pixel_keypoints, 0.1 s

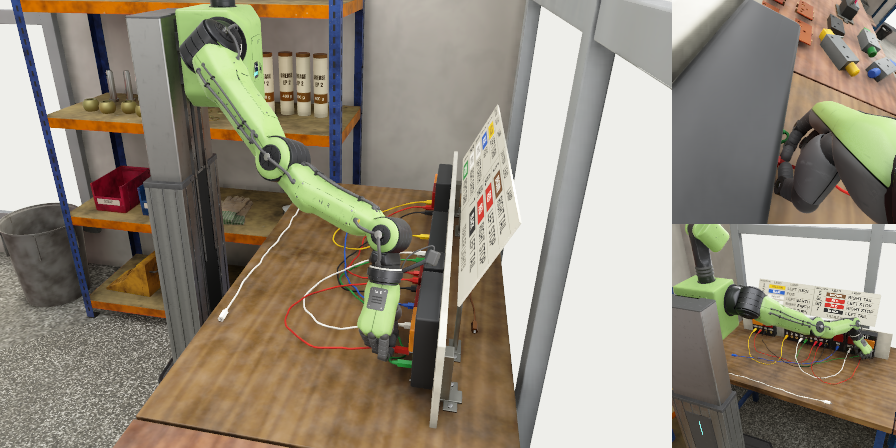R 102 240 1021, 18 81 56, -43 58 -69, 0, tips 16 38 107, 20 53 108, 7 45 63, -10 43 55. Base. Camera 697, 0 -90 -44

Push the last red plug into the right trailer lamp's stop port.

R546619498557682499553694499t503512493i501489493m500500500r499499500 B500500500
